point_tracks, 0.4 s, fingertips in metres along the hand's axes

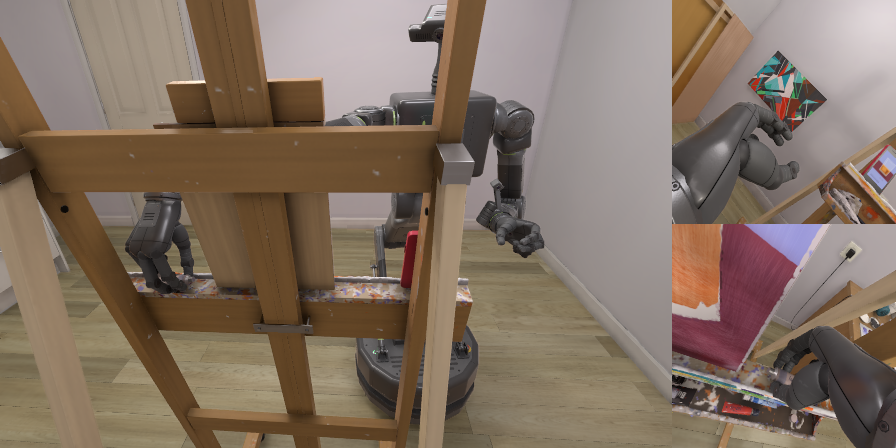R -269 95 579, 16 84 51, -23 54 -81, 17, tips 15 30 124, 24 60 126, 7 64 125, -10 41 61, -22 40 55. L 403 43 755, -65 35 -68, -75 -11 66, 30, tips 15 -24 124, 24 -69 126, 6 -69 125, -10 -41 66, -22 -39 59. Camera 1341, -3 -90 -44
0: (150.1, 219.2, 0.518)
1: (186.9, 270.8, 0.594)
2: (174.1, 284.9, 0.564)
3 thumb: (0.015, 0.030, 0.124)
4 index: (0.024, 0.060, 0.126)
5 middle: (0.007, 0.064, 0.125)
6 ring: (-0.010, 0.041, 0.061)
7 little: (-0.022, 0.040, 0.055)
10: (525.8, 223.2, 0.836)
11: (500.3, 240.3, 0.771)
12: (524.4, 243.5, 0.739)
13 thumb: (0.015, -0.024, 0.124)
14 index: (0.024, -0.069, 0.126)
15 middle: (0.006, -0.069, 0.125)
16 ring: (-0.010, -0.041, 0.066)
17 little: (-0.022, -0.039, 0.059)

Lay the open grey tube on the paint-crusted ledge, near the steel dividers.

0: (151.7, 221.9, 0.520)
1: (185.5, 275.8, 0.590)
2: (178.2, 284.1, 0.573)
3 thumb: (0.016, 0.034, 0.123)
4 index: (0.024, 0.058, 0.125)
5 middle: (0.007, 0.061, 0.124)
6 ring: (-0.010, 0.042, 0.060)
7 little: (-0.021, 0.040, 0.055)
10: (525.8, 223.1, 0.836)
11: (500.2, 240.3, 0.772)
12: (524.5, 243.4, 0.739)
15 middle: (0.006, -0.069, 0.126)
17 little: (-0.021, -0.039, 0.058)
